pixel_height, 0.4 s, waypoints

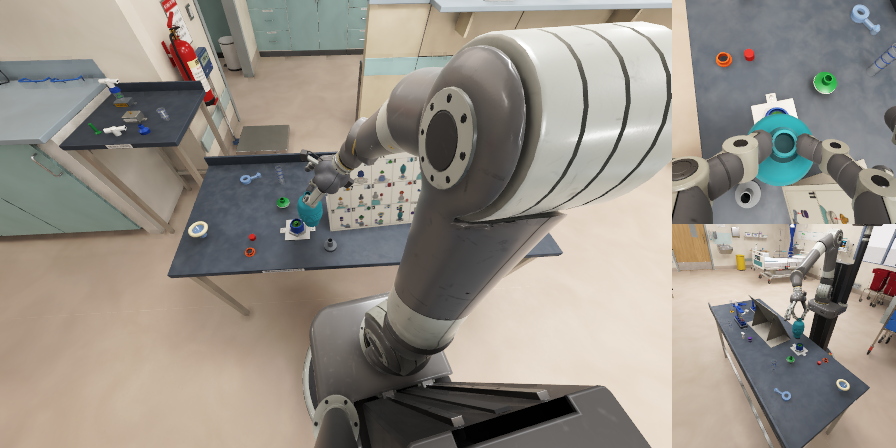R -86 543 491, -56 81 16, 20 -6 98, 17, tips 0 -21 175, 30 95 176, 0 19 177, -30 95 176. Base. Camera 782, 0 82 57, 100 0 0

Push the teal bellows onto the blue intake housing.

R296193229500500501485t500533483i500500500m500452470r500500500 B500500500
